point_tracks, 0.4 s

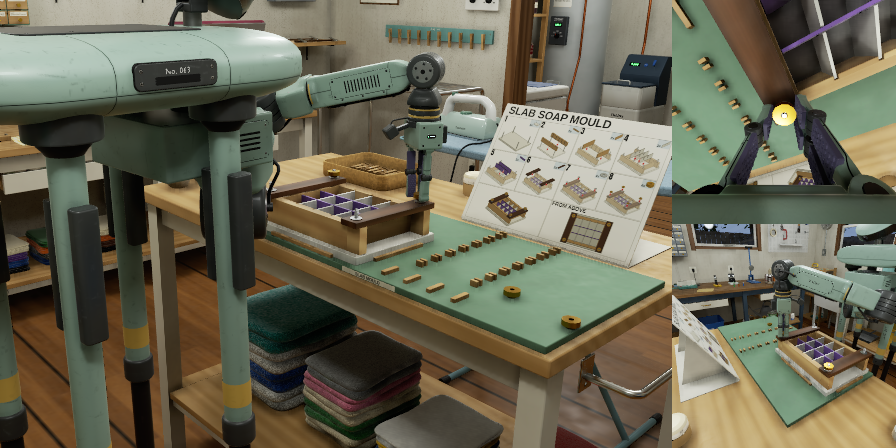R 176 -70 1500, -1 95 31, -29 -30 91, 27. Base. Camera 1354, 1 -95 -31
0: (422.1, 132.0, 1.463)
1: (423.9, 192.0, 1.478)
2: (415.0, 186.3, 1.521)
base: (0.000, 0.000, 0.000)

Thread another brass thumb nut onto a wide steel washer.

0: (422.1, 132.0, 1.463)
1: (423.0, 192.7, 1.473)
2: (415.8, 185.7, 1.526)
